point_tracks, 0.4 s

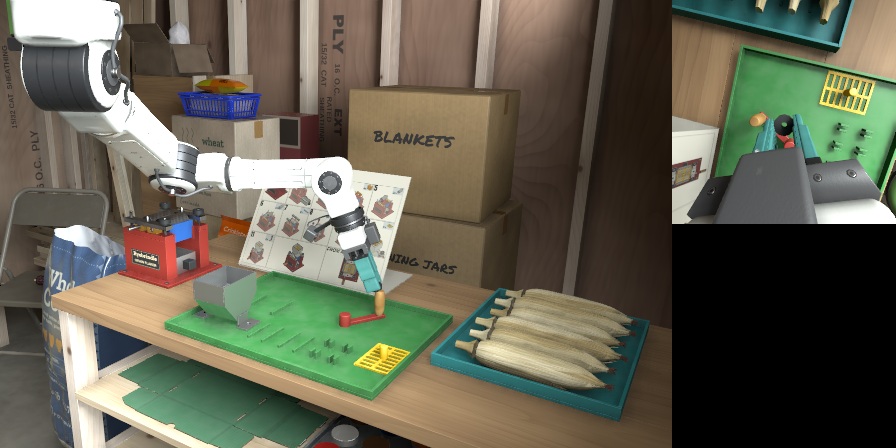R 74 116 1203, 36 91 21, -14 27 -95, 26. Base. Camera 544, 2 -96 -27
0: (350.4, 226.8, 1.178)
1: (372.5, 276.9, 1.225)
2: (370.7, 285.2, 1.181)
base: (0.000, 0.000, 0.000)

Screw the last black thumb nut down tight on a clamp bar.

0: (307.1, 213.1, 1.205)
1: (326.4, 261.9, 1.257)
2: (329.1, 265.1, 1.238)
